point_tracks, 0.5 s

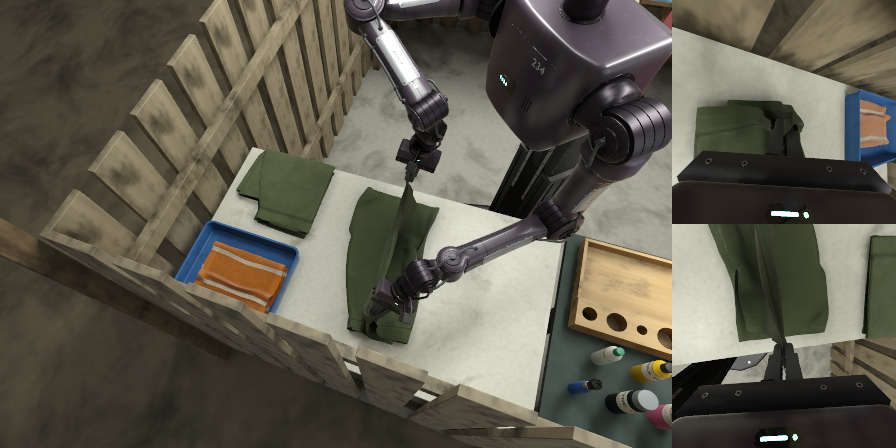R 216 -138 1201, -8 49 87, -93 -35 12, 4. L 104 249 1120, -49 59 64, -85 -49 -19, 2. Base. Camera 1211, -9 -45 -89
0: (419.6, 149.1, 1.096)
1: (413.0, 177.0, 1.199)
2: (405.2, 174.3, 1.202)
10: (399.2, 292.9, 1.044)
11: (369.9, 312.4, 1.118)
12: (376.6, 316.1, 1.122)
base: (0.000, 0.000, 0.000)

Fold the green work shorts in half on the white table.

0: (418.8, 145.5, 1.075)
1: (416.8, 174.2, 1.177)
2: (408.0, 171.6, 1.182)
10: (404.9, 292.1, 1.027)
11: (374.9, 312.5, 1.100)
12: (380.9, 316.7, 1.102)
